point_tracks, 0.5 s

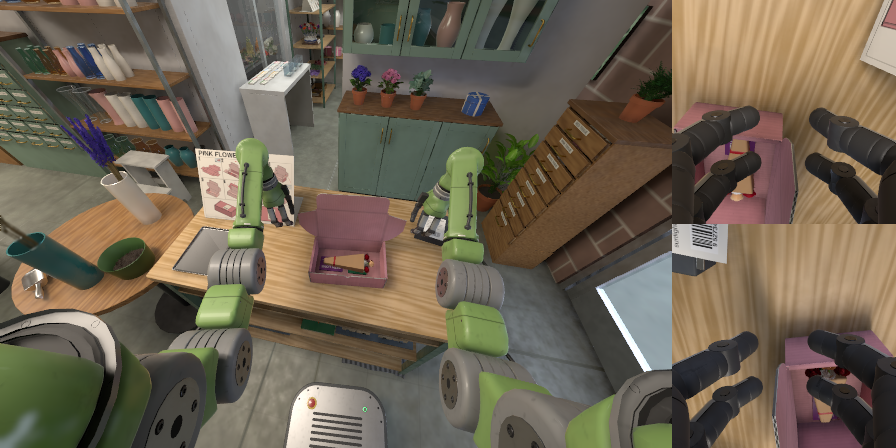R 279 6 758, -17 62 77, -17 75 -64, 33, tips 19 -25 146, 18 24 147, -18 24 146, -18 -24 147. L -174 -23 782, 18 63 75, -4 -76 65, 33, tips 18 25 146, 18 -25 146, -18 -24 146, -18 24 146. Base. Camera 771, 0 -65 -76
0: (436.0, 200.1, 0.666)
1: (417.1, 218.9, 0.775)
2: (418.1, 230.8, 0.741)
3: (0.019, -0.025, 0.146)
4: (0.018, 0.024, 0.147)
5: (-0.018, 0.024, 0.146)
6: (-0.018, -0.024, 0.147)
10: (271.6, 190.9, 0.692)
11: (285.9, 210.8, 0.799)
12: (284.3, 222.2, 0.765)
13: (0.018, 0.025, 0.146)
14: (0.018, -0.025, 0.146)
15: (-0.018, -0.024, 0.146)
16: (-0.018, 0.024, 0.146)
base: (0.000, 0.000, 0.000)

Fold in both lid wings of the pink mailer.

0: (434.8, 197.1, 0.672)
1: (415.7, 216.6, 0.780)
2: (418.1, 228.5, 0.745)
4: (0.018, 0.025, 0.147)
5: (-0.018, 0.025, 0.146)
6: (-0.018, -0.025, 0.146)
10: (273.1, 186.8, 0.701)
11: (287.8, 207.7, 0.807)
12: (284.2, 218.8, 0.772)
13: (0.018, 0.025, 0.147)
14: (0.018, -0.025, 0.147)
15: (-0.018, -0.025, 0.146)
16: (-0.018, 0.025, 0.147)
